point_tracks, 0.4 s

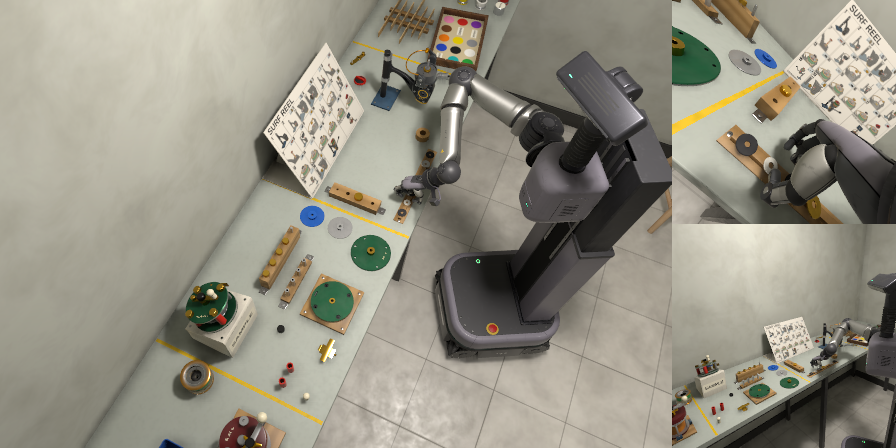R 231 -79 1753, -5 59 81, -89 -39 22, 19, tips 14 17 90, 14 61 92, 5 36 62, -8 34 55. Base. Camera 1515, 0 -50 -87
0: (412.6, 174.4, 1.656)
1: (411.9, 201.0, 1.749)
2: (400.8, 196.5, 1.758)
3: (0.014, 0.017, 0.090)
4: (0.014, 0.061, 0.092)
5: (0.005, 0.036, 0.062)
6: (-0.008, 0.034, 0.055)
base: (0.000, 0.000, 0.000)

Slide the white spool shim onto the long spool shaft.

0: (411.8, 177.7, 1.672)
1: (411.2, 204.0, 1.765)
2: (400.1, 199.4, 1.774)
3: (0.013, 0.017, 0.090)
4: (0.013, 0.062, 0.092)
base: (0.000, 0.000, -0.001)
